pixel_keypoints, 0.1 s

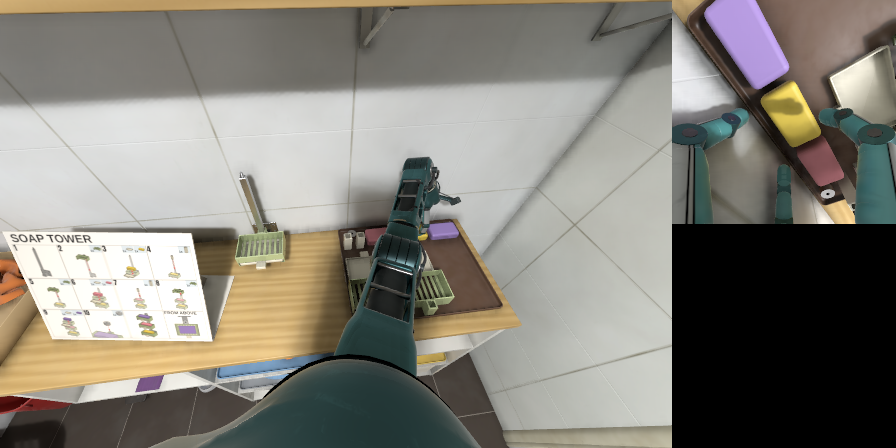R 264 -15 815, -1 66 75, -80 45 -40, 92, tips 0 -55 152, 47 27 152, -47 27 152. Base. Head 10 49. Camera 1476, 0 -66 -75

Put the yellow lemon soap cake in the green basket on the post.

R585456509587484510563508506t500500500i500500500m500500500 B500500500
